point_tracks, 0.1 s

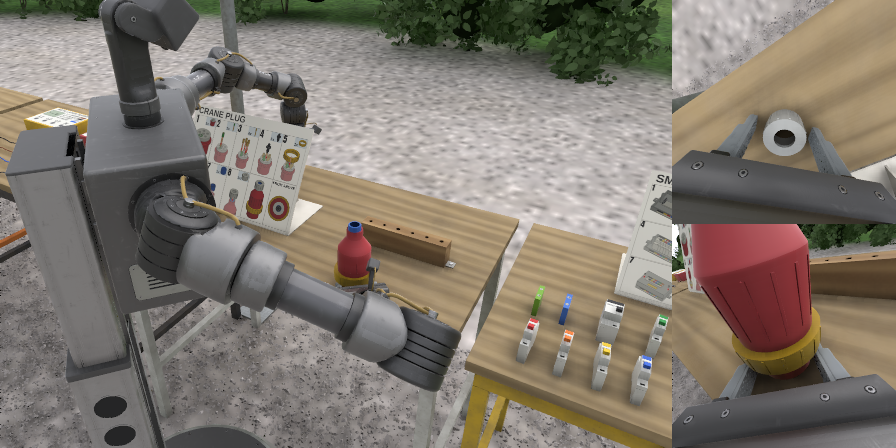R 45 148 1289, -16 -16 97, 99 -9 15, 69. L -137 -178 1809, 0 84 54, 29 51 -81, 72. Base. Camera 1684, 0 -85 -53
0: (364.4, 300.1, 1.172)
1: (335.6, 287.0, 1.283)
2: (371.9, 282.9, 1.296)
10: (292.9, 136.9, 1.744)
11: (297.4, 176.1, 1.771)
12: (291.3, 164.2, 1.846)
base: (0.000, 0.000, 0.000)

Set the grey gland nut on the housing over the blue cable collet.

0: (364.4, 300.1, 1.171)
1: (336.9, 286.6, 1.282)
2: (370.5, 282.9, 1.294)
10: (292.8, 136.8, 1.744)
11: (296.4, 174.3, 1.781)
12: (292.0, 165.8, 1.835)
